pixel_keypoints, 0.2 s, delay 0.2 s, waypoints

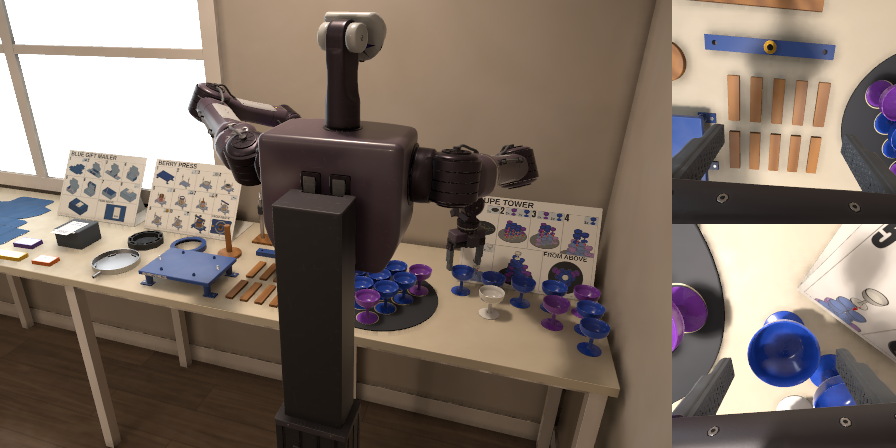R 411 127 1609, 1 91 40, 93 -15 33, 96. L -164 -75 1674, 0 91 41, 94 13 -30, 110. Base. Camera 877, -1 -91 -41

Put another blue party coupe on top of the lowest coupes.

R628520508613573511636566504 L449414500468468500433462500 B501500500
